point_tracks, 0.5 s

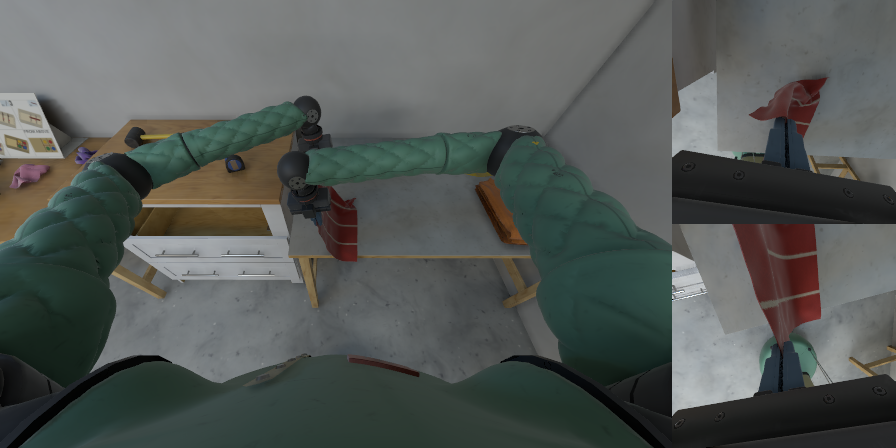R -56 -9 689, 17 55 82, 99 -10 -14, 2. L -54 -205 835, 17 64 75, 99 -10 -14, 2. Base. Head 0 53. Camera 1552, 0 -60 -80
0: (306.1, 194.6, 0.591)
1: (313.5, 220.4, 0.691)
2: (320.4, 219.6, 0.688)
10: (312.8, 138.2, 0.745)
11: (323.5, 167.6, 0.833)
12: (317.8, 168.3, 0.836)
base: (0.000, 0.000, 0.000)
head: (0.000, 0.919)

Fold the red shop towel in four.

0: (288.3, 205.1, 0.624)
1: (298.2, 228.1, 0.724)
2: (304.1, 227.4, 0.721)
10: (298.0, 148.8, 0.778)
11: (309.8, 176.0, 0.866)
12: (304.8, 176.7, 0.869)
head: (-0.001, 0.919)
